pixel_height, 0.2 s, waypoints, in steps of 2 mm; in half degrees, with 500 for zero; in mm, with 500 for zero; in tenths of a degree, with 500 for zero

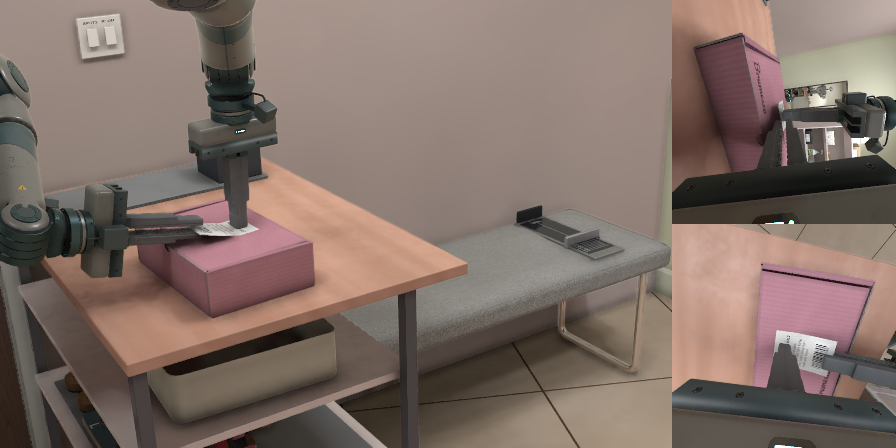R -178 501 1355, -3 100 5, -83 0 -55, 0. L -243 494 1311, 81 21 55, 17 -98 12, 8. Base. Camera 1331, -2 36 93, 100 5 0

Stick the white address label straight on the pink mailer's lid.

R238222412501500501500 L186226420500500500507 B500500500
